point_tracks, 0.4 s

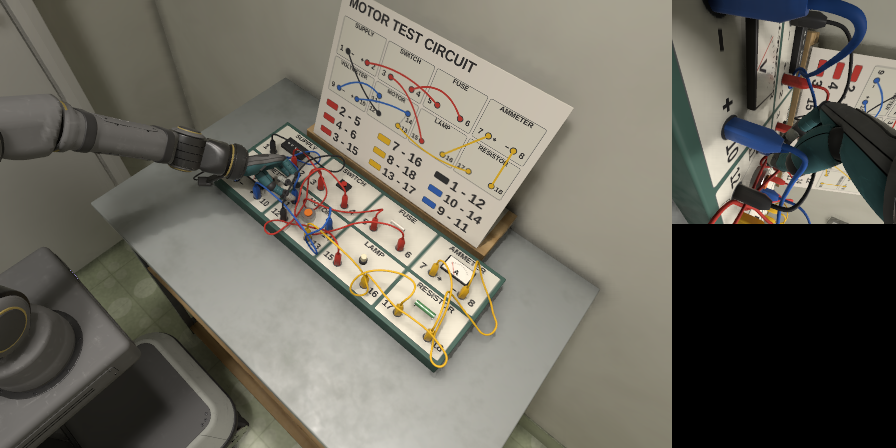R -83 -59 849, 61 73 29, 60 -67 43, 0, tips 12 32 105, 13 50 106, 5 36 61. Base. Camera 744, 4 -54 -84
0: (251.1, 144.2, 0.815)
1: (289.0, 196.0, 0.845)
2: (295.6, 189.4, 0.854)
3: (0.012, 0.032, 0.105)
4: (0.013, 0.050, 0.106)
5: (0.005, 0.036, 0.061)
base: (0.000, 0.000, 0.000)

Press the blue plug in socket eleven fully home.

0: (251.1, 144.1, 0.815)
1: (289.0, 195.9, 0.845)
2: (295.6, 189.3, 0.854)
3: (0.017, 0.068, 0.083)
4: (0.021, 0.014, 0.083)
5: (0.005, 0.037, 0.055)
